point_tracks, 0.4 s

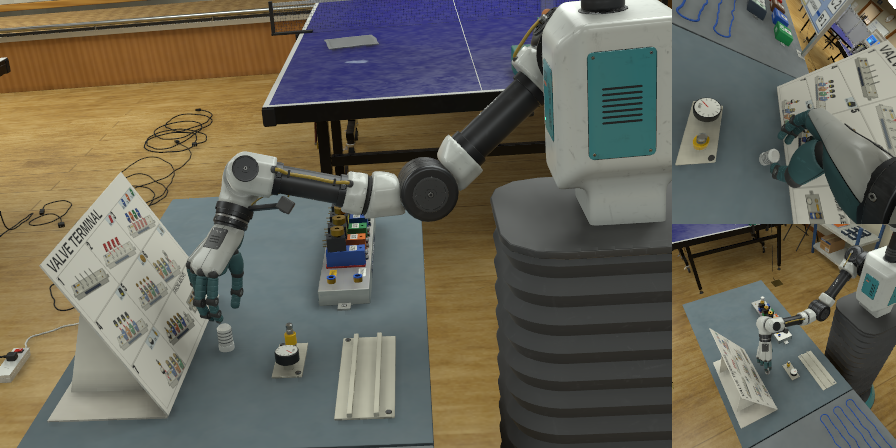R -188 142 1655, 8 93 36, -55 34 -76, 38, tips 14 20 124, 24 73 125, 7 73 125, -10 40 66, -21 39 60. Base. Camera 795, -9 -93 -36
0: (215.6, 241.7, 1.612)
1: (234.8, 300.1, 1.677)
2: (213.0, 314.0, 1.633)
3: (0.014, 0.020, 0.124)
4: (0.024, 0.073, 0.125)
5: (0.007, 0.073, 0.125)
6: (-0.010, 0.040, 0.066)
7: (-0.021, 0.039, 0.060)
base: (0.000, 0.000, 0.000)

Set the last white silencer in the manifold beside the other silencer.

0: (214.0, 257.2, 1.624)
1: (233.2, 314.5, 1.689)
2: (211.5, 328.7, 1.645)
3: (0.015, 0.020, 0.124)
4: (0.024, 0.074, 0.125)
7: (-0.021, 0.039, 0.059)
